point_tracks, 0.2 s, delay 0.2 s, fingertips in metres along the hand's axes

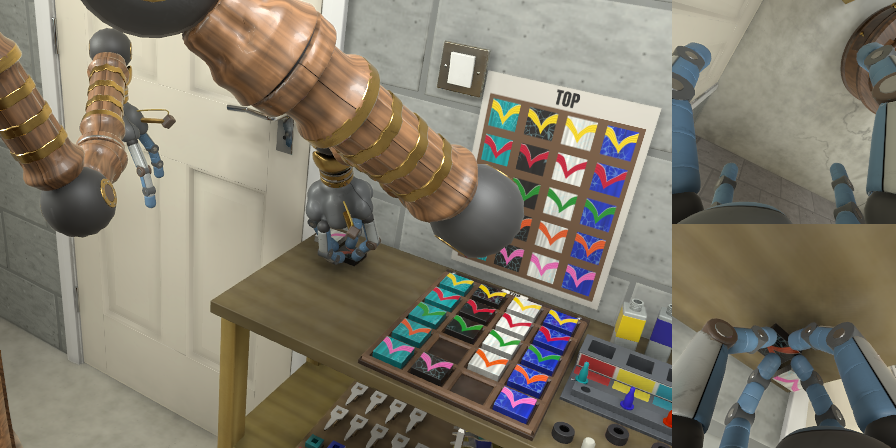R 18 49 1337, 9 73 68, -84 -31 44, 32, tips 0 -25 178, 20 0 175, 0 26 178, -19 0 175. L -465 -86 1447, -10 89 44, 78 34 -52, 195, tips 0 110 179, 110 0 179, 0 -110 179, -110 0 179. Base. Camera 1461, 10 -89 -44
0: (339.0, 202.1, 1.255)
1: (355.6, 252.3, 1.325)
2: (333.1, 243.7, 1.348)
3 thumb: (0.000, -0.025, 0.178)
4 index: (0.020, 0.000, 0.175)
5 middle: (0.000, 0.026, 0.178)
6 ring: (-0.019, 0.000, 0.175)
10: (113.6, 128.4, 1.394)
11: (148.5, 198.7, 1.391)
12: (85.9, 167.0, 1.503)
13 thumb: (0.000, 0.110, 0.179)
14 index: (0.110, 0.000, 0.179)
15 middle: (0.000, -0.110, 0.179)
16 ring: (-0.110, 0.000, 0.179)
base: (0.000, 0.000, 0.000)

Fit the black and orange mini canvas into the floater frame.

0: (352.2, 188.2, 1.282)
1: (364.1, 247.3, 1.330)
2: (334.4, 236.2, 1.360)
3 thumb: (0.000, -0.034, 0.179)
4 index: (0.034, 0.000, 0.179)
5 middle: (0.000, 0.034, 0.179)
6 ring: (-0.034, 0.000, 0.179)
10: (113.5, 128.3, 1.394)
11: (148.5, 198.7, 1.391)
12: (85.9, 166.9, 1.503)
